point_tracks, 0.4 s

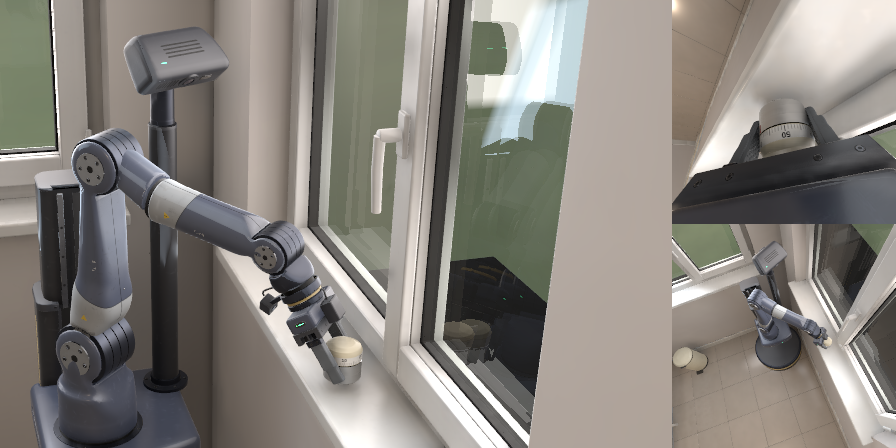R 11 230 1821, 47 86 18, 30 -35 89, 61. Camera 952, 5 -92 -39
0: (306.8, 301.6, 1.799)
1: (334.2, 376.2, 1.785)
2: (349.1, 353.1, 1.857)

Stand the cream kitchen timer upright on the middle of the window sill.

0: (306.3, 304.9, 1.802)
1: (334.5, 378.3, 1.792)
2: (347.8, 357.3, 1.857)
